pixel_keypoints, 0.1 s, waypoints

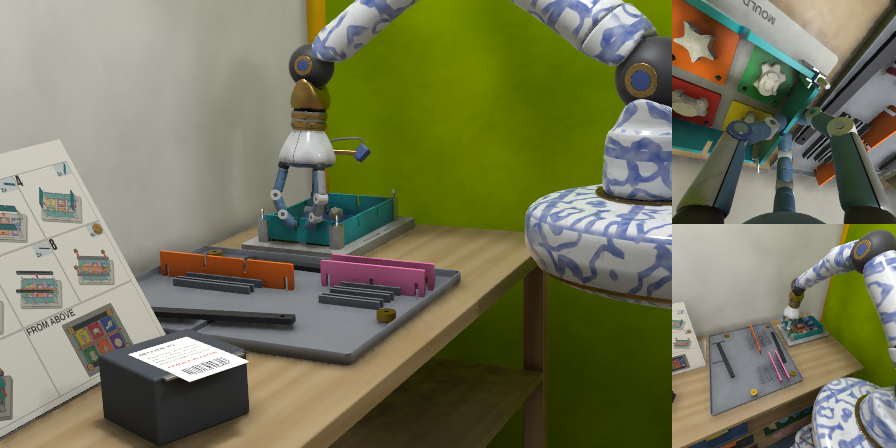R -52 -6 1844, -5 99 11, -47 7 -88, 14, tips 0 -5 145, 17 11 147, -17 11 147. Base. Camera 1286, -4 -97 -24

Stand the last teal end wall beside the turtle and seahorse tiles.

R472390501471499498465500504t500510495i498491498m502491497 B500500500
